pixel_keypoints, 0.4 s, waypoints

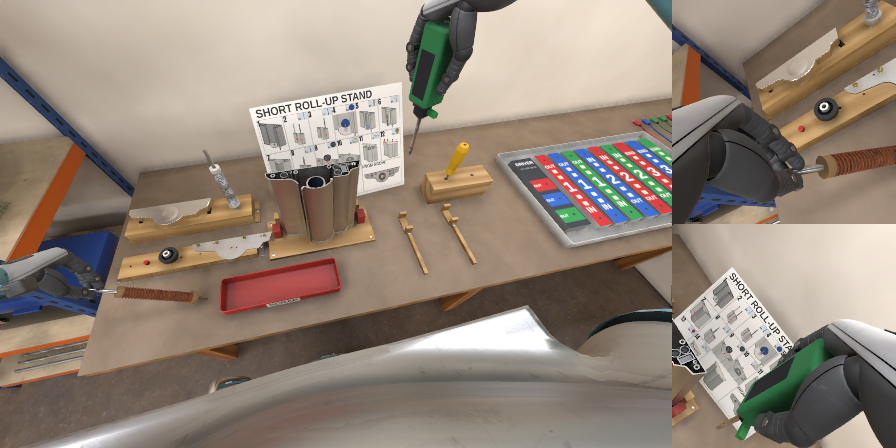R 145 -226 382, 0 55 84, -52 -71 46, 36, tips 15 20 124, 23 71 125, 7 71 125. L -465 123 467, 13 64 76, 36 68 -64, 0, tips 14 -39 124, 24 -52 126, 6 -54 126. Base. Camera 623, 0 -55 -84

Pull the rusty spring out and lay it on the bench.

R625128499602289508583272490t502531490i499484495m499484494 L174581591252621579254608576t503492498i499502499m500505497 B500500500
